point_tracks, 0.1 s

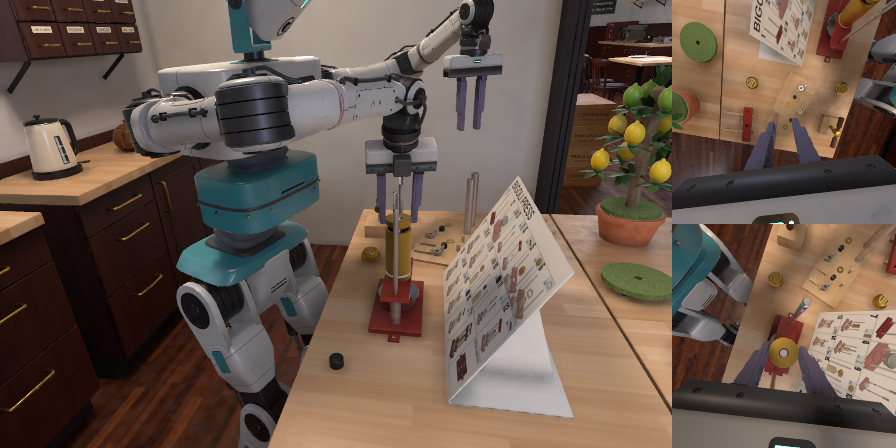R 129 -17 868, 7 78 62, 100 -4 -6, 53. L 336 -251 1064, 6 91 41, -99 10 -8, 30. Base. Camera 571, -6 -91 -41
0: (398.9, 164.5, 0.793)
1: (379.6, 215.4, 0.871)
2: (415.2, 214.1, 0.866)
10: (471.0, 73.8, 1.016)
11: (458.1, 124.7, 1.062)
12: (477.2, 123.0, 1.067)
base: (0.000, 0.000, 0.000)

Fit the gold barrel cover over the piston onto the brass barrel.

0: (398.8, 168.6, 0.797)
1: (382.6, 218.9, 0.874)
2: (412.0, 217.8, 0.870)
